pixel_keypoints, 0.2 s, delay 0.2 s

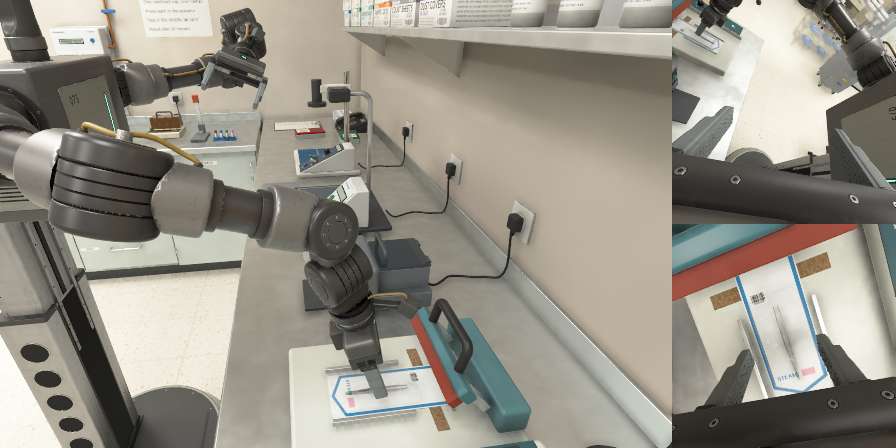R 66 239 634, 30 83 47, 3 48 -87, 72. L -247 -307 905, -12 84 -52, -92 -29 -26, 110. Camera 608, -1 -89 -46

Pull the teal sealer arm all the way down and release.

R521608474548658469541724484 L407257500
